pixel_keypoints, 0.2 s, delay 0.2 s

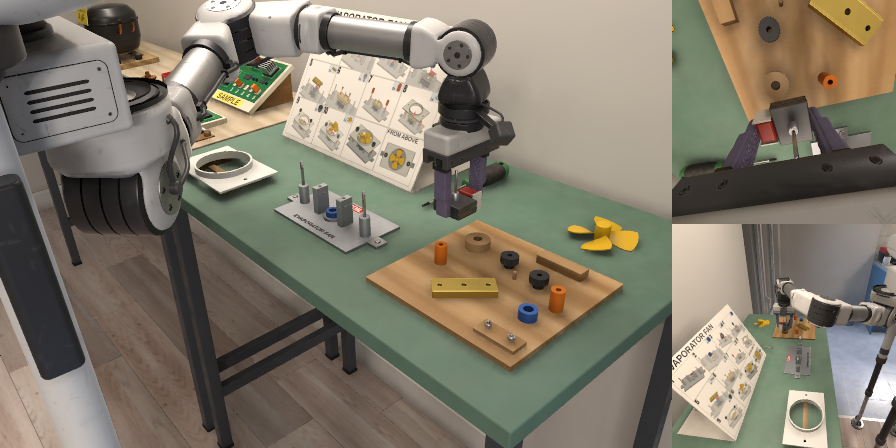R 184 -35 904, 6 87 49, -78 34 -52, 59. Base. Camera 483, -6 -87 -48

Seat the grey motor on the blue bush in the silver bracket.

R558305536575408531541429537
